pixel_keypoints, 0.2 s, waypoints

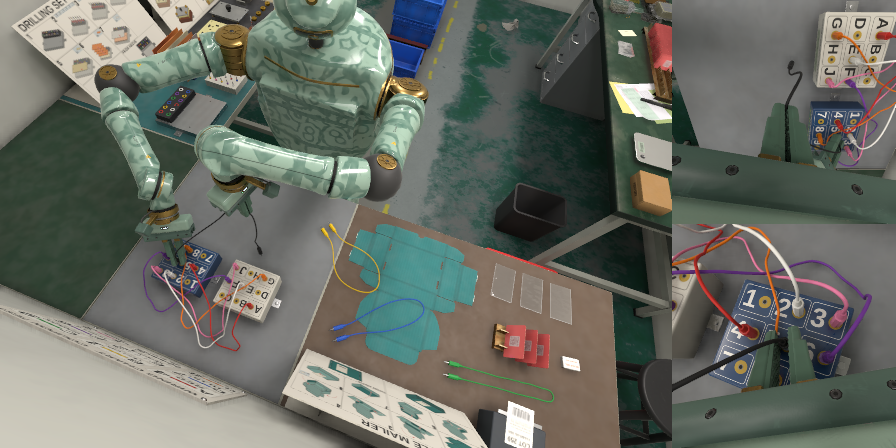R -422 96 825, 4 90 43, -98 11 -14, 11. L -209 -33 716, -6 45 89, -54 73 -41, 2. Base. Camera 875, 6 -45 -89

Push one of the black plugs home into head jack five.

R329491496347551496339552498 L398433499407481501412475497 B500500500
